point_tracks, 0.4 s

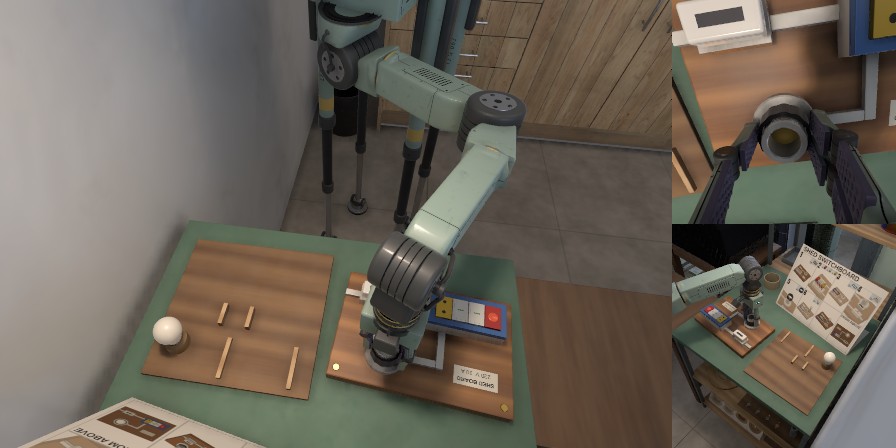R 81 198 644, 1 59 80, 93 30 -23, 48. Base. Camera 1476, -1 -60 -80
0: (393.6, 315.2, 0.547)
1: (365.5, 337.8, 0.651)
2: (405.8, 353.3, 0.636)
base: (0.000, 0.000, 0.000)

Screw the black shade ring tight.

0: (394.0, 315.3, 0.547)
1: (361.4, 336.6, 0.653)
2: (410.9, 354.7, 0.634)
